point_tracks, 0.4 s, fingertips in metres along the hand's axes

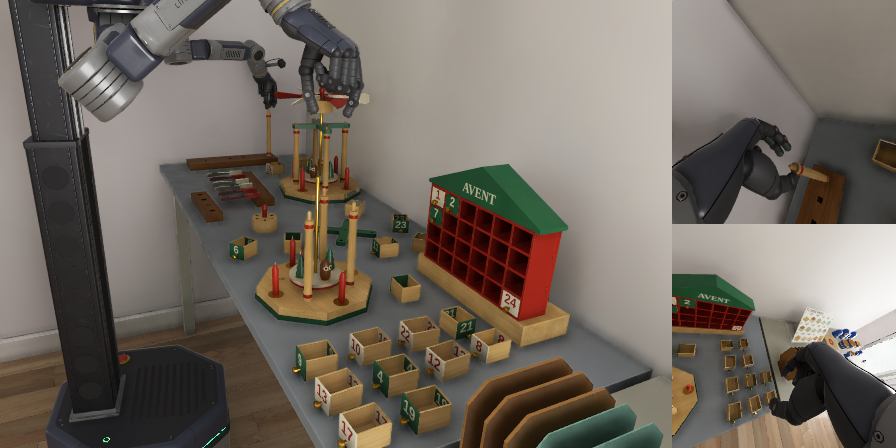R -8 -175 781, -4 93 37, 96 13 -24, 22, tips 15 21 124, 15 73 126, 7 43 74, -10 40 66, -21 39 59. L -265 -475 2092, -4 93 37, -27 35 -90, 32, tips 15 -23 124, 24 -70 125, 6 -70 125, -10 -41 66, -22 -39 60. Base. Camera 568, 4 -93 -37
0: (332.6, 19.0, 0.737)
1: (316.2, 104.4, 0.786)
2: (343.5, 106.7, 0.776)
3 thumb: (0.015, 0.021, 0.124)
4 index: (0.015, 0.073, 0.126)
5 middle: (0.007, 0.043, 0.074)
6 ring: (-0.010, 0.040, 0.066)
7 little: (-0.021, 0.039, 0.059)
10: (268.2, 72.6, 2.047)
11: (266.0, 104.7, 2.068)
12: (271.0, 102.9, 2.115)
13 thumb: (0.015, -0.023, 0.124)
14 index: (0.024, -0.070, 0.125)
15 middle: (0.006, -0.070, 0.125)
16 ring: (-0.010, -0.041, 0.066)
17 little: (-0.022, -0.039, 0.060)
base: (0.000, 0.000, 0.000)

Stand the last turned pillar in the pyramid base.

0: (332.7, 19.1, 0.737)
1: (316.1, 104.5, 0.786)
2: (343.6, 106.7, 0.776)
4 index: (0.016, 0.073, 0.125)
6 ring: (-0.010, 0.040, 0.065)
10: (267.0, 82.6, 2.060)
11: (265.4, 114.3, 2.084)
12: (269.6, 112.5, 2.124)
13 thumb: (0.014, -0.027, 0.124)
15 middle: (0.006, -0.068, 0.126)
16 ring: (-0.010, -0.040, 0.066)
17 little: (-0.021, -0.039, 0.060)
